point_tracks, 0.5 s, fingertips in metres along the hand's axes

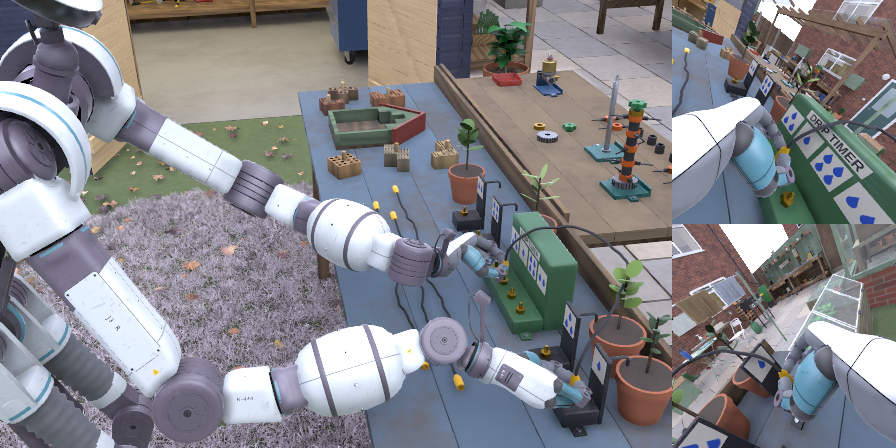R 423 282 1282, 85 20 48, 36 44 -82, 2, tips 25 41 133, 27 72 135, 9 56 78. L 378 97 1623, 90 42 10, -14 50 -85, 2, tips 25 -41 134, 27 -71 136, 8 -55 79. Base. Camera 954, -4 -88 -48
0: (526.3, 377.2, 1.224)
1: (572.2, 379.8, 1.291)
2: (580.2, 387.6, 1.273)
3 thumb: (0.025, 0.041, 0.133)
4 index: (0.027, 0.072, 0.135)
5 middle: (0.009, 0.056, 0.078)
10: (457.3, 244.4, 1.612)
11: (505.5, 269.5, 1.614)
12: (505.0, 264.0, 1.633)
13 thumb: (0.025, -0.041, 0.134)
14 index: (0.027, -0.071, 0.136)
15 middle: (0.008, -0.055, 0.079)
base: (0.000, 0.000, 0.000)

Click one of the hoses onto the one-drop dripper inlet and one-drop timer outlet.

0: (526.0, 381.6, 1.228)
1: (572.2, 384.4, 1.294)
2: (579.4, 391.4, 1.277)
3 thumb: (0.026, 0.046, 0.131)
4 index: (0.028, 0.066, 0.132)
10: (457.4, 247.8, 1.615)
11: (505.5, 272.6, 1.618)
12: (505.0, 267.6, 1.635)
13 thumb: (0.026, -0.047, 0.131)
14 index: (0.028, -0.064, 0.133)
